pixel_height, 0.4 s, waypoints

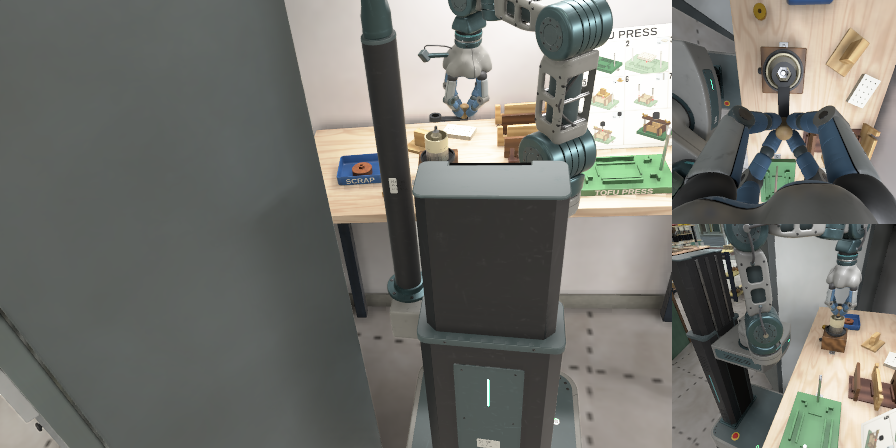R 199 678 1240, -7 100 2, 80 4 60, 15, tips 0 -18 156, 18 0 157, 0 16 157, -16 0 157. Base. Camera 891, -10 62 78, 99 17 0

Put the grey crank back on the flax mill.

R464109207500500500485t500518490i473500484m500472482r527500483 B500500500
